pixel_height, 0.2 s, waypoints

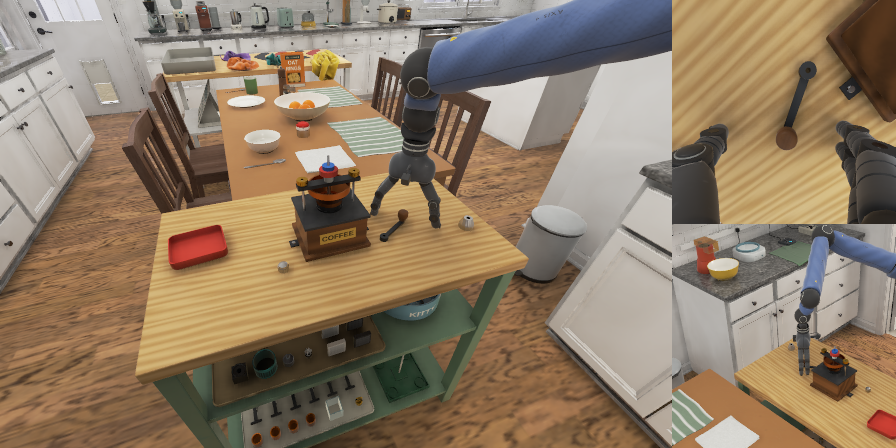R 183 489 672, 0 100 0, -90 0 44, 145, tips 0 -86 179, 15 79 182, -15 83 181. Base. Head -3 38. Camera 526, 0 62 79, 100 0 0

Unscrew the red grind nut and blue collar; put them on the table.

R404212037500500500507t500494498i500511496m500507497 E501500
